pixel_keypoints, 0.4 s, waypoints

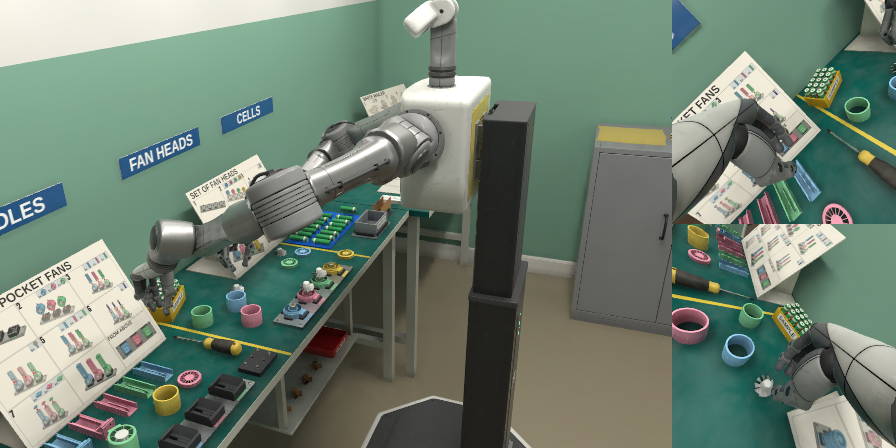R -283 116 1700, 5 92 40, -89 22 -39, 22, tips 15 32 134, 25 69 135, 7 70 135, -11 43 71. L -401 189 1343, 4 92 40, 79 22 -57, 22, tips 15 -32 134, 26 -69 135, 7 -70 135, -11 -44 71. Base. Camera 863, -4 -92 -40

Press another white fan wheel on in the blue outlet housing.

R393510507403563506392567508t500500500i500500500m500500500r500501500 L317552500332626499319616502t500500500i500500500m500501500r500500500 B500500500
